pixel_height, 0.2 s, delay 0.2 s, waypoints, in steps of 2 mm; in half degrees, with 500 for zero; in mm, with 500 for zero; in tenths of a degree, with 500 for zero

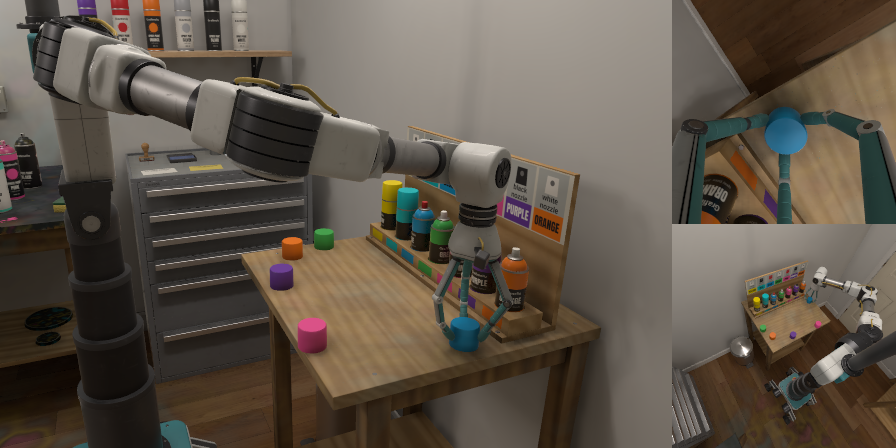R 231 485 819, 0 100 0, -80 0 60, 44, tips 0 -27 199, 26 15 199, -24 15 199. Base. Camera 1364, 0 33 94, 100 -1 0

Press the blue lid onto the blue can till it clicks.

R466311457500501500486t500515496i480488494m520488494 B500500500
